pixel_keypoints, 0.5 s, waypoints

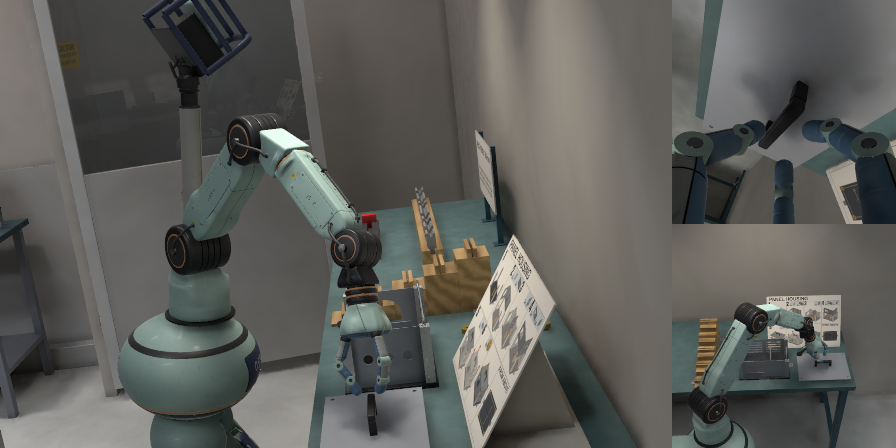R 65 293 1611, 11 98 -17, 99 -12 -6, 38, tips 0 -27 147, 23 14 146, -23 13 146. Base. Camera 1636, -13 -96 -24

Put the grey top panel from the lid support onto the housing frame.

R529668497519770496554764496t500501500i499500500m501500500 B500500500
